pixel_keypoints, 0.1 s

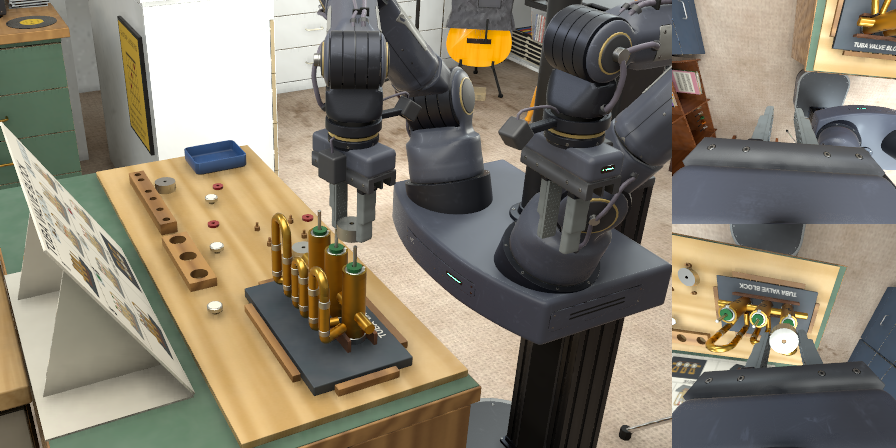R 21 1 1070, -1 87 49, 64 38 -67, 39. L 256 12 934, 0 87 48, -44 -44 79, 29. Base. Camera 1583, 1 -88 -48

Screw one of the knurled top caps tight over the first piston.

R519395503504508500530530505 L735370500706500500734528500 B500500500
